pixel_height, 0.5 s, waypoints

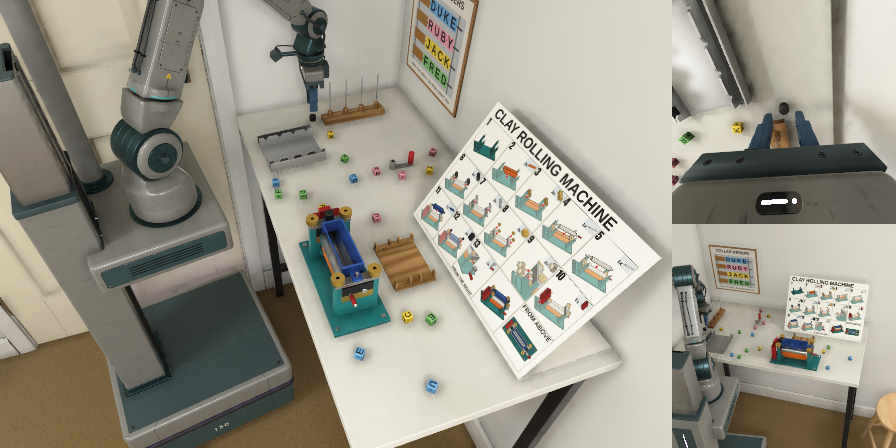R -65 741 1179, 0 100 0, -21 0 98, 32. Camera 796, 0 72 70, 100 0 0

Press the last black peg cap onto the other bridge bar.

R312113019500500500500
